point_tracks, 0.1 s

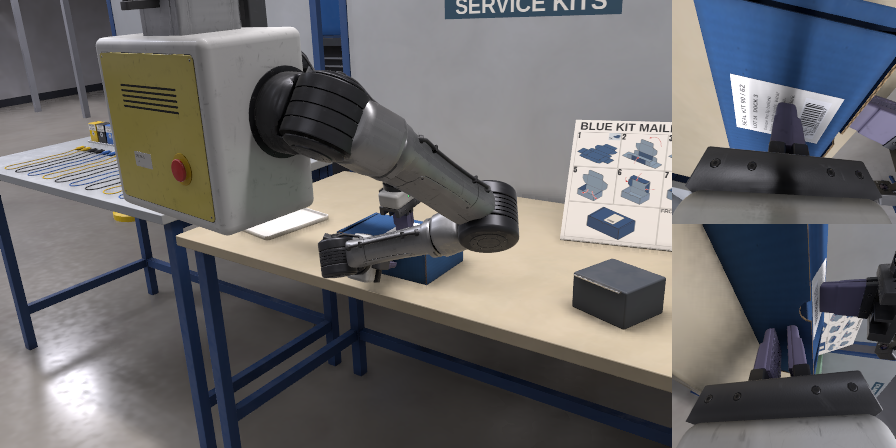R 112 74 1460, 63 4 78, 16 -98 -7, 12. L 156 8 1519, 16 89 43, -63 43 -65, 0. Base. Camera 1416, -7 -94 -33
0: (352.9, 256.9, 1.366)
1: (385.1, 264.4, 1.461)
2: (387.5, 249.9, 1.458)
10: (397.1, 178.1, 1.467)
11: (401.2, 228.4, 1.512)
12: (406.2, 224.5, 1.525)
base: (0.000, 0.000, 0.000)

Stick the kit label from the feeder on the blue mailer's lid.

0: (353.0, 256.8, 1.367)
1: (385.2, 264.5, 1.461)
2: (387.6, 249.7, 1.459)
10: (391.5, 182.7, 1.453)
11: (395.4, 233.5, 1.498)
12: (400.4, 229.7, 1.511)
